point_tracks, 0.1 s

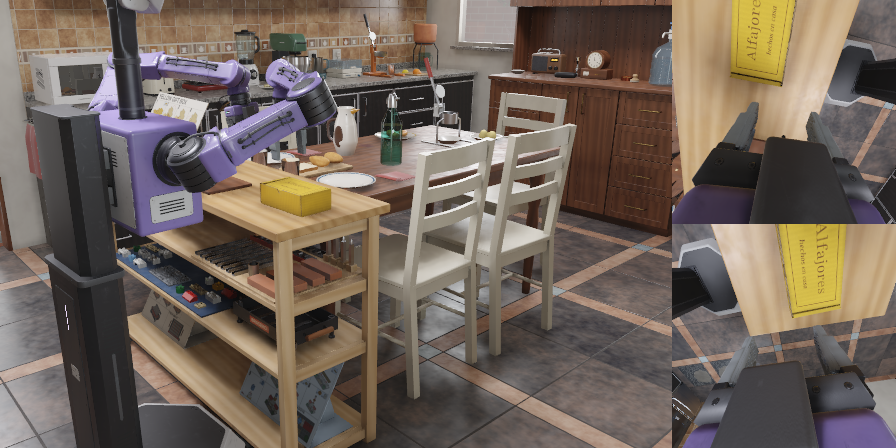R -131 -200 1802, 4 94 35, 74 -27 62, 81. L -263 -239 1958, 18 96 20, -74 27 -62, 70. Base. Camera 571, -1 -95 -32
0: (284.9, 108.5, 1.760)
1: (273.6, 155.0, 1.771)
2: (301.9, 147.9, 1.834)
10: (239.9, 104.6, 1.935)
11: (236.0, 147.0, 1.930)
12: (260.3, 141.3, 1.986)
base: (0.000, 0.000, 0.000)

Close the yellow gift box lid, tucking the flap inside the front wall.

done
